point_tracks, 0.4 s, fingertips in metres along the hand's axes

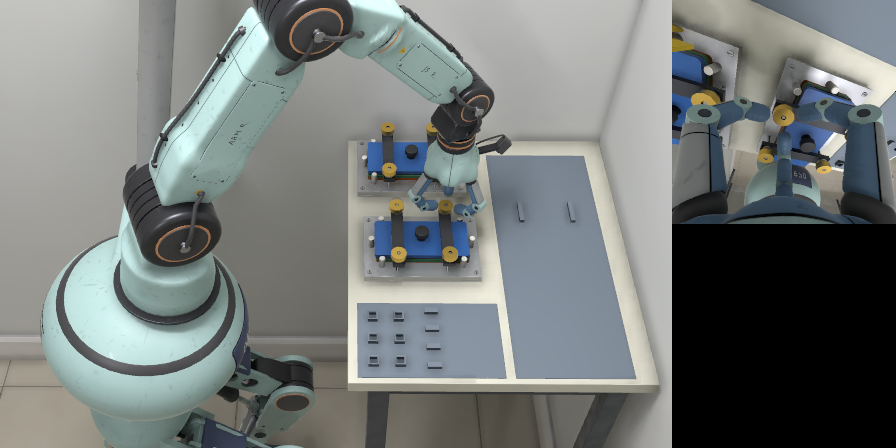R 188 -33 1527, 0 64 77, -19 75 -63, 34, tips 0 -25 132, 21 12 133, -21 13 133. Base. Camera 1209, -1 -64 -77
0: (452.4, 154.1, 1.435)
1: (447.1, 192.0, 1.544)
2: (443.5, 215.2, 1.510)
3 thumb: (0.000, -0.025, 0.132)
4 index: (0.021, 0.012, 0.133)
5 middle: (-0.021, 0.013, 0.133)
base: (0.000, 0.000, 0.000)

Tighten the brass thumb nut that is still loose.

0: (453.1, 154.0, 1.422)
1: (434.9, 195.4, 1.526)
2: (457.7, 212.8, 1.500)
3 thumb: (0.000, -0.024, 0.132)
